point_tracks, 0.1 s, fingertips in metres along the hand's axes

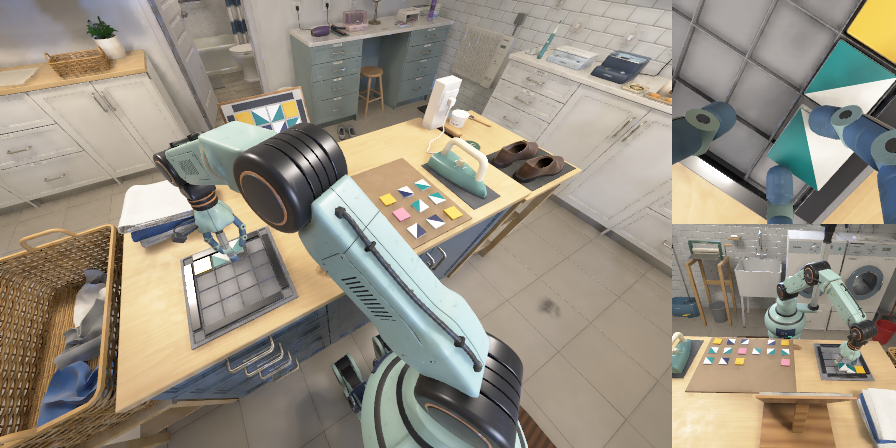R -291 66 630, 13 76 63, -45 -52 72, 47, tips 0 -41 146, 25 11 150, -24 11 149. Base. Camera 601, 0 -61 -79
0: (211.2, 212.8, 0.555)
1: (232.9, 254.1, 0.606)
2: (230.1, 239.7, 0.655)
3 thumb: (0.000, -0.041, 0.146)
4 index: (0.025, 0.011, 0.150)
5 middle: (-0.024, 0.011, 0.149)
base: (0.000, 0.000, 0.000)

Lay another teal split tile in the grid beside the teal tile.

0: (213.6, 214.3, 0.561)
1: (234.5, 253.3, 0.618)
2: (231.9, 242.2, 0.656)
4 index: (0.012, 0.009, 0.146)
5 middle: (-0.011, 0.009, 0.145)
